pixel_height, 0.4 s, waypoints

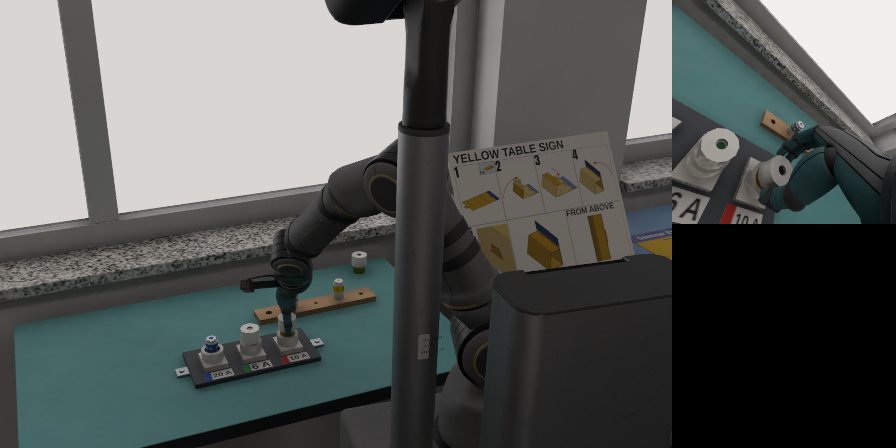R -91 729 1228, 0 100 -1, -5 1 100, 42, tips 13 12 105, 20 66 105, 5 66 105. Base. Camera 792, 0 40 92, 100 1 0

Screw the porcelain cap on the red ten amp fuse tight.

R287321062501421500499t500500500i500500500m500500500 B500500500
